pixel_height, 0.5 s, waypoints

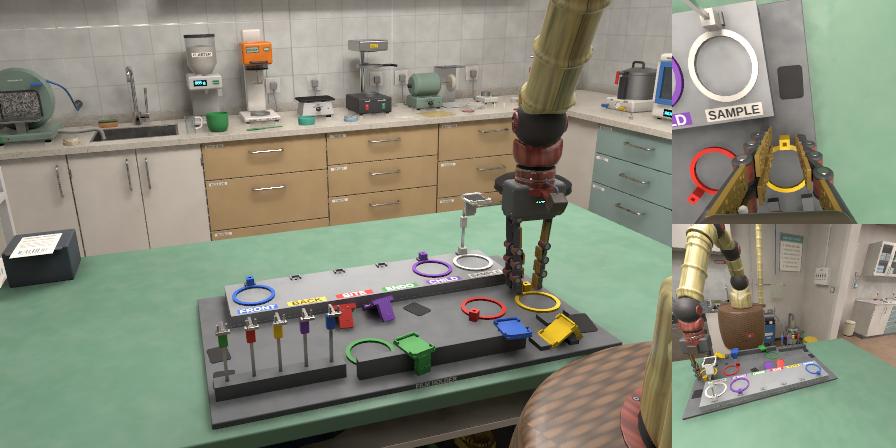R 323 446 932, 0 100 0, 98 0 17, 30. Base. Camera 483, -1 34 94, 100 3 0

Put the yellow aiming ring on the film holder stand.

R525277037501499500479 B500501500
